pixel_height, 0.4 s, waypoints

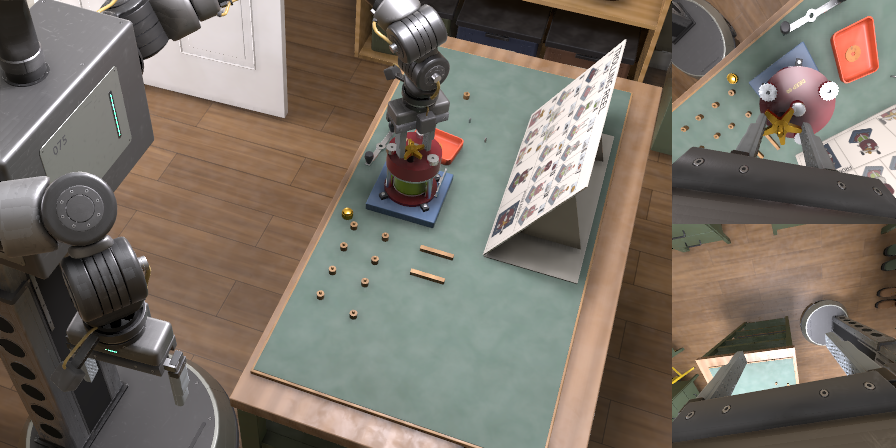R -232 960 570, 0 100 0, -96 0 27, 110. L 173 1239 1273, 0 100 0, 93 0 37, 47. Base. Camera 1418, 1 76 65, 100 -2 0

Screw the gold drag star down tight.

R134381458 L413147180500610500490 B500500500
